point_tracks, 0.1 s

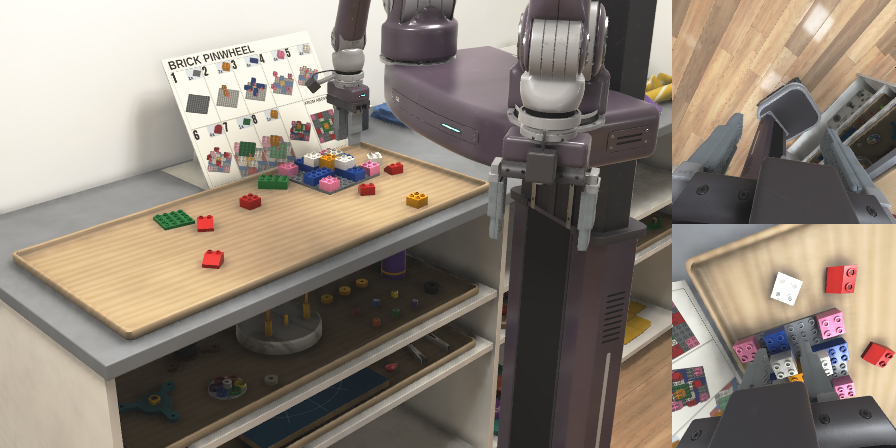R 26 -195 2086, 0 91 41, 61 33 -72, 37. L 245 9 1120, 1 92 39, -94 -13 32, 94. Base. Camera 742, -1 -92 -40
0: (347.2, 84.1, 2.037)
1: (338.9, 132.7, 2.107)
2: (354.7, 139.4, 2.066)
10: (546.8, 135.7, 1.073)
11: (491.5, 224.6, 1.138)
12: (586.8, 237.1, 1.102)
base: (0.000, 0.000, 0.000)

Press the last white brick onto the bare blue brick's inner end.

0: (363.0, 82.9, 2.055)
1: (358.1, 130.7, 2.129)
2: (367.4, 138.3, 2.080)
10: (547.2, 135.2, 1.074)
11: (491.9, 224.1, 1.139)
12: (587.2, 236.6, 1.103)
